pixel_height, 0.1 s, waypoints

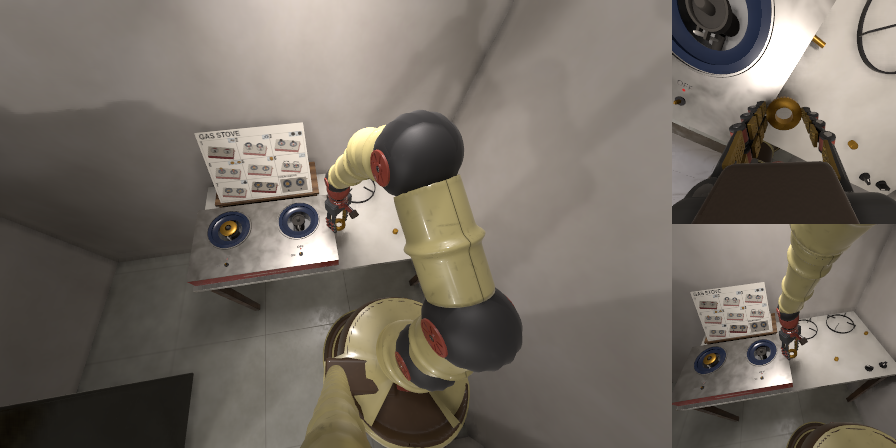R 12 816 455, 2 100 1, 73 -2 69, 57. Base. Camera 956, 0 88 48, 100 0 0

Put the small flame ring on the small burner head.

R315215152500500502491 B500500500
